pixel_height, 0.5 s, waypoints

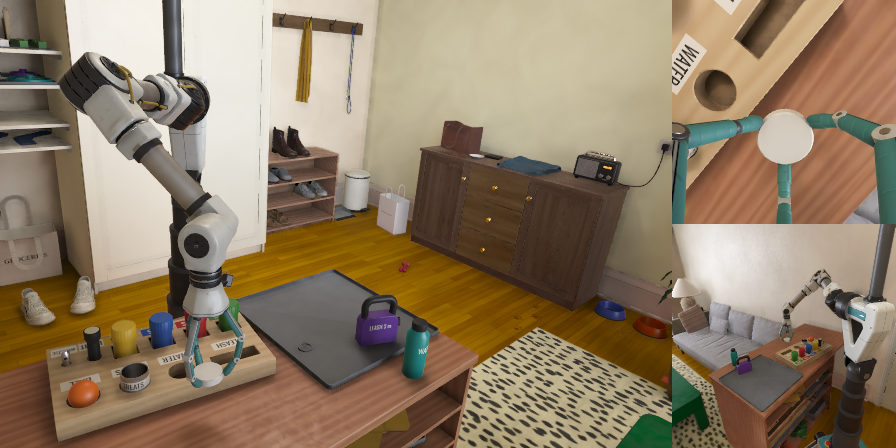R -211 642 818, 0 100 -1, 68 -1 -73, 55, tips 0 -32 198, 29 17 199, -30 18 199. Base. Camera 738, 3 35 94, 100 -8 0

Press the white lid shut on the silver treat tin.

R142354114501500500485t500525493i465479487m537480487 B500500500
